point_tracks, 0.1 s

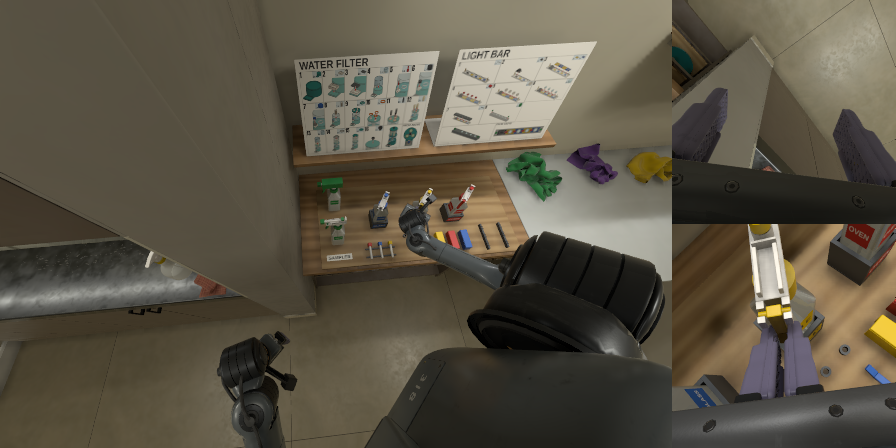R 328 -51 990, 39 -22 89, 83 51 -23, 9. L -173 348 651, 0 43 90, -64 69 -33, 94. Base. Head -50 65. Camera 1886, 0 -43 -90
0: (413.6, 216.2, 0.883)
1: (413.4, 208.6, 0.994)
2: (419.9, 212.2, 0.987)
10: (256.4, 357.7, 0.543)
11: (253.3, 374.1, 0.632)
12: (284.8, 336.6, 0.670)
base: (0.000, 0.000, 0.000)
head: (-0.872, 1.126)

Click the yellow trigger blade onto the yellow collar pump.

0: (413.4, 216.3, 0.882)
1: (412.0, 207.9, 0.994)
2: (421.0, 212.8, 0.985)
10: (256.4, 357.7, 0.543)
11: (253.2, 374.1, 0.632)
12: (284.8, 336.6, 0.670)
